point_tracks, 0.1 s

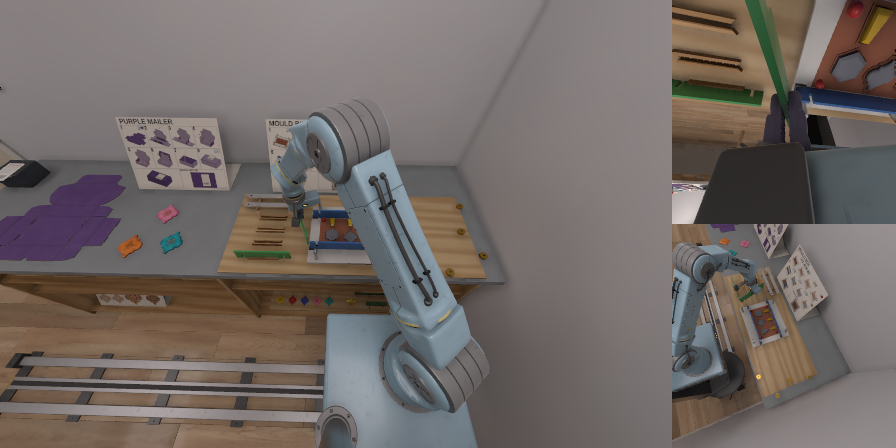R -129 -27 769, 0 59 80, 94 -28 21, 5. Base. Head 1 54. Camera 741, 0 -59 -80
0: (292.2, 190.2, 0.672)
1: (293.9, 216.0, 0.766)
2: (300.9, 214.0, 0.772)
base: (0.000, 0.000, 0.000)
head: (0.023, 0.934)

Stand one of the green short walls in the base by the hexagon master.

0: (308.7, 189.7, 0.688)
1: (309.0, 214.3, 0.784)
2: (314.7, 214.0, 0.785)
